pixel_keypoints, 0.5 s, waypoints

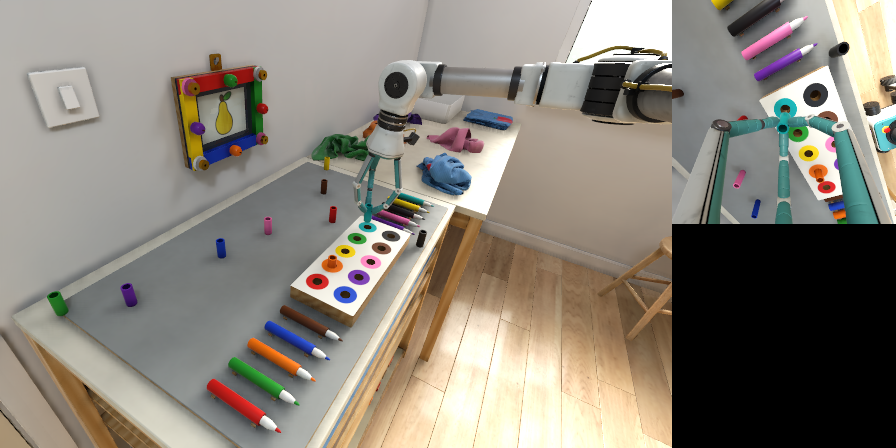R 80 -40 839, -17 81 56, 6 58 -81, 13, tips 0 -14 198, 10 7 198, -11 6 199. Base. Camera 529, 9 -83 -56

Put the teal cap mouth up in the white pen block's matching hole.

R547408508534471501535477514t500510497i485493493m517492493 B500500500
